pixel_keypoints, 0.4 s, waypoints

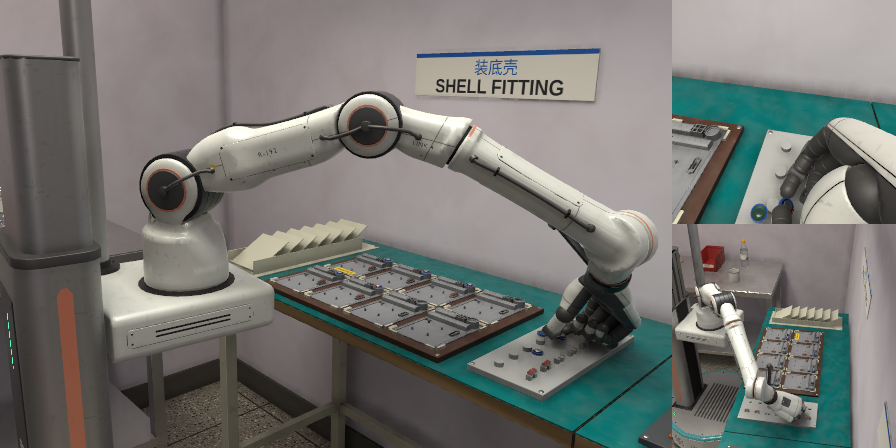R 414 210 1116, -41 76 50, 80 3 60, 1, tips 25 50 155, 25 83 157, 9 61 105, -14 57 94, -31 55 85. Base. Camera 456, 2 -97 -23

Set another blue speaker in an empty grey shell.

R760599500717667502722666499t500503498i501496498m500500496r500500496l501501496 B500500500
